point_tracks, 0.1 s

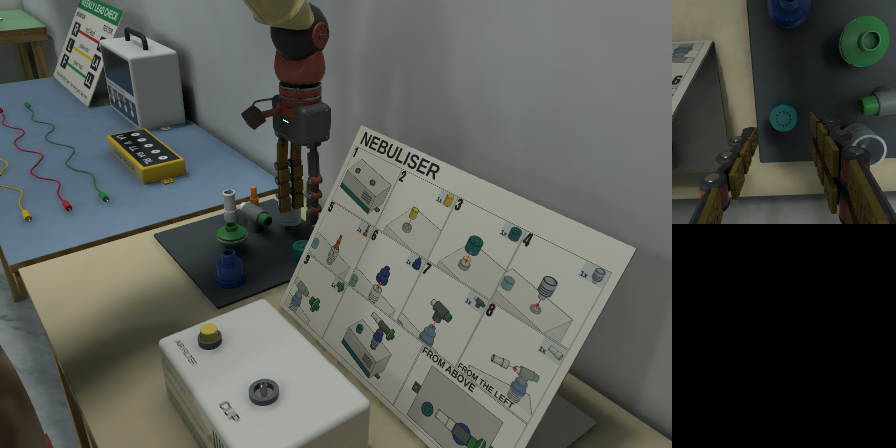R -57 -30 952, -2 88 48, -59 -40 70, 51. Camera 550, 1 -87 -49
0: (299.8, 135.7, 0.894)
1: (312.6, 213.0, 0.927)
2: (289.0, 196.7, 0.977)

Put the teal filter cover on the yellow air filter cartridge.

0: (300.4, 143.4, 0.900)
1: (313.1, 220.0, 0.933)
2: (289.6, 203.4, 0.983)
